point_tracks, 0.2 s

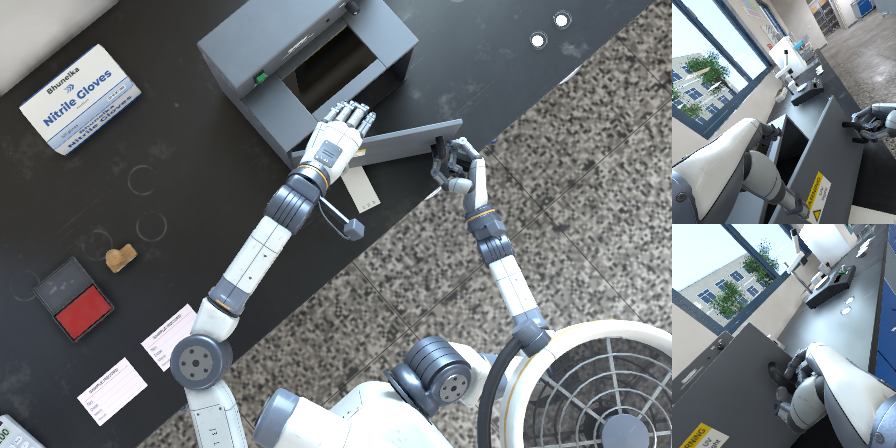R 195 -138 1345, -85 -50 14, 51 -85 8, 3, tips 18 34 107, 18 60 106, 6 45 63, -10 42 56, -22 42 51. L 28 -139 1203, 19 -20 96, -48 84 26, 96, tips 15 12 123, 21 -106 124, 4 -106 125, -13 -107 121, -28 -104 102. Camera 2298, -1 -10 -99
0: (488.6, 182.8, 1.328)
1: (431.4, 157.5, 1.344)
2: (437.4, 147.5, 1.346)
3: (0.018, 0.034, 0.107)
4: (0.018, 0.060, 0.106)
5: (0.006, 0.045, 0.063)
6: (-0.010, 0.042, 0.056)
7: (-0.022, 0.042, 0.051)
10: (338.3, 150.0, 1.087)
11: (334.8, 171.9, 1.218)
12: (367.1, 114.5, 1.187)
13: (0.015, 0.012, 0.123)
14: (0.021, -0.106, 0.124)
15: (0.004, -0.106, 0.125)
16: (-0.013, -0.107, 0.121)
17: (-0.028, -0.104, 0.102)

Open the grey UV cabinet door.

0: (488.8, 194.3, 1.328)
1: (432.5, 167.1, 1.344)
2: (437.9, 158.5, 1.346)
3: (0.019, 0.043, 0.101)
4: (0.019, 0.054, 0.103)
6: (-0.011, 0.042, 0.056)
10: (338.4, 149.4, 1.087)
11: (334.9, 171.3, 1.218)
12: (367.1, 113.9, 1.188)
